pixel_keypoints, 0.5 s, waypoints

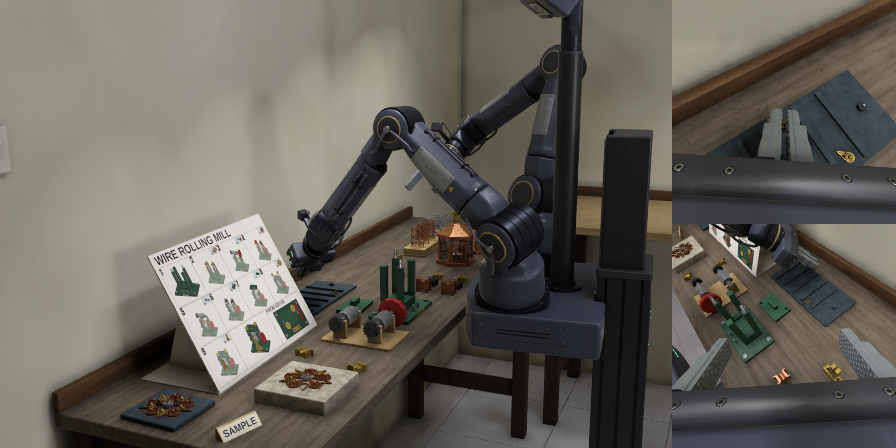R 233 -100 2202, -64 70 -30, -50 -9 86, 110. L -92 125 2140, -32 54 78, 89 -12 44, 5. Camera 670, -2 -98 -22

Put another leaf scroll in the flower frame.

R612398500600445500571441500 L486472422468506425458509420
